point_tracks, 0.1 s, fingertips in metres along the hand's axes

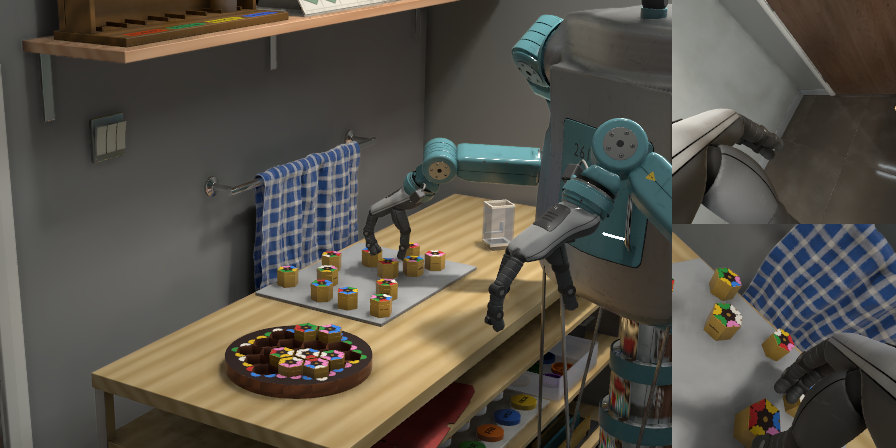R 103 53 2229, 0 96 29, -83 -16 54, 45, tips 15 17 125, 21 77 126, 4 77 126. L 245 106 1391, 0 96 29, 89 -13 44, 96, tips 15 12 123, 21 -106 124, 4 -106 125. Base. Camera 767, 0 -96 -29
0: (387.4, 191.3, 2.193)
1: (400.7, 252.3, 2.211)
2: (372.9, 246.6, 2.246)
3 thumb: (0.015, 0.017, 0.125)
4 index: (0.021, 0.077, 0.126)
5 middle: (0.004, 0.077, 0.126)
10: (537.6, 215.5, 1.355)
11: (569.3, 300.5, 1.416)
12: (493.6, 316.0, 1.365)
13 thumb: (0.015, 0.012, 0.123)
14 index: (0.021, -0.106, 0.124)
15 middle: (0.004, -0.106, 0.125)
base: (0.000, 0.000, 0.000)

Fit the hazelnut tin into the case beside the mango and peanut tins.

0: (387.0, 199.0, 2.198)
1: (399.3, 259.6, 2.217)
2: (373.5, 254.2, 2.249)
3 thumb: (0.015, 0.020, 0.125)
4 index: (0.021, 0.074, 0.126)
5 middle: (0.004, 0.074, 0.126)
